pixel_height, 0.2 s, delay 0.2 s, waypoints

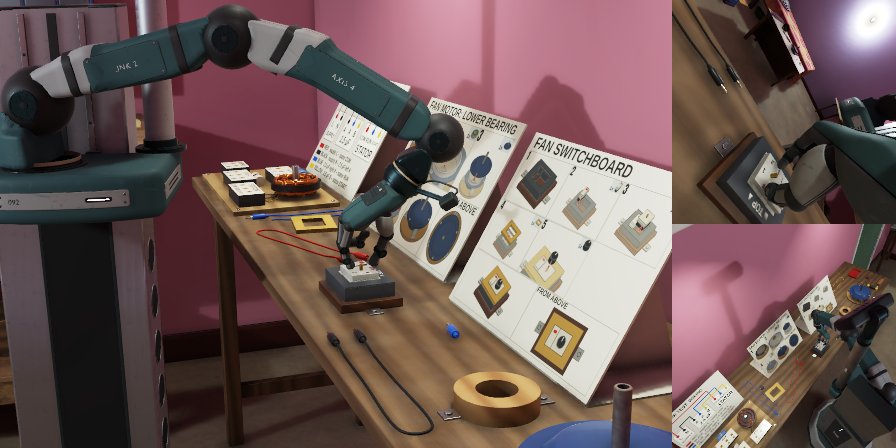R 29 440 1465, -9 94 32, -96 0 -28, 13, tips 15 26 124, 15 65 125, 6 43 74. Base. Camera 509, -1 25 97, 100 3 0

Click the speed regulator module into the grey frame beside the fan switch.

R360264060500500500501t500501501i500502500m500500500 B500500500
